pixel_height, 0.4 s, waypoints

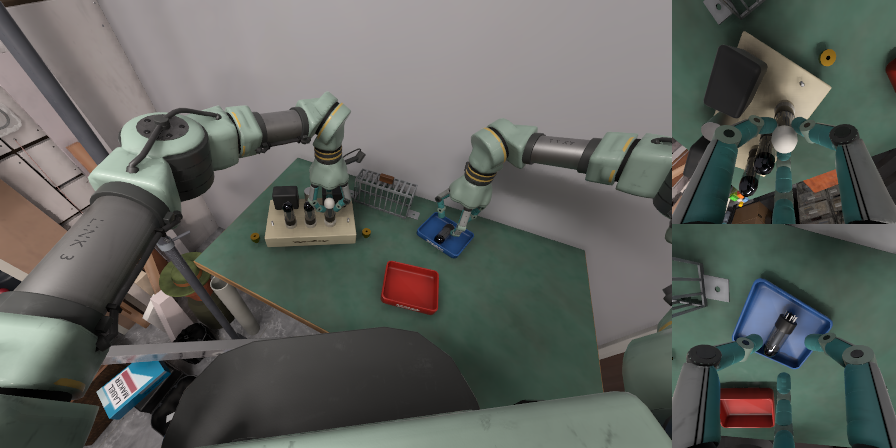R 321 531 455, 0 100 -1, 70 -1 -71, 55, tips 0 -36 147, 31 18 147, -31 18 147. L -15 490 478, 0 100 0, 89 0 -45, 21, tips 0 19 146, 15 -9 146, -17 -10 147. Base. Head -6 50. Camera 608, 0 77 64, 100 0 0

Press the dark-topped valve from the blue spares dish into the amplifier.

R453221071500498500501t500500500i500500500m500500500 L329197140500500500485t500482491i478513486m524515485 B500500500
